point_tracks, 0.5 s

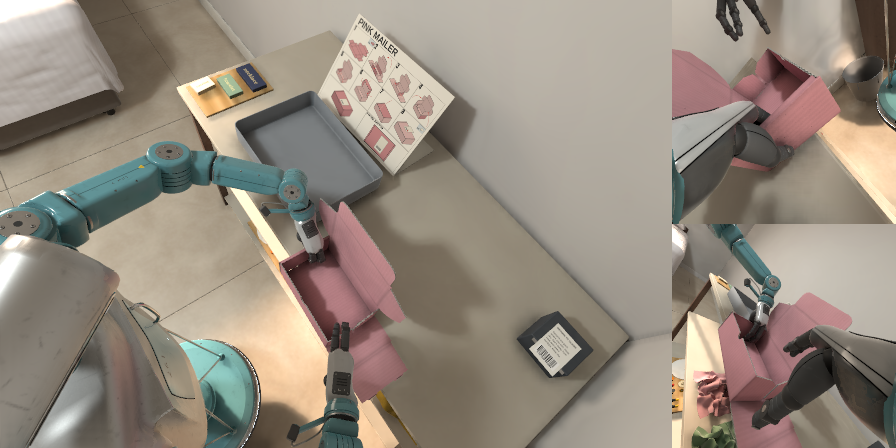R -1 286 808, -4 -3 100, 15 -99 -2, 96, tips 15 -12 123, 21 103 125, 4 106 125. L -76 78 1016, -9 42 90, -55 -78 31, 4, tips 15 -47 122, 21 -65 124, 4 -66 124. Base. Camera 1767, 9 -45 -89
0: (337.2, 375.2, 0.688)
1: (330.8, 376.4, 0.810)
2: (338.7, 325.5, 0.807)
3: (0.015, -0.012, 0.123)
4: (0.021, 0.103, 0.125)
5: (0.004, 0.106, 0.125)
10: (309.0, 233.9, 0.908)
11: (305.9, 247.4, 1.020)
12: (310.3, 254.2, 1.013)
13: (0.015, -0.047, 0.122)
14: (0.021, -0.065, 0.124)
15: (0.004, -0.066, 0.124)
base: (0.000, 0.000, 0.000)

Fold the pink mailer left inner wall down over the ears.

0: (369.4, 416.4, 0.696)
1: (354.6, 406.6, 0.820)
2: (361.7, 357.9, 0.809)
3: (0.016, -0.012, 0.123)
4: (0.021, 0.105, 0.125)
10: (301.7, 225.3, 0.921)
11: (299.5, 240.2, 1.032)
12: (303.3, 245.6, 1.026)
13: (0.017, -0.061, 0.115)
14: (0.021, -0.055, 0.121)
15: (0.004, -0.061, 0.122)
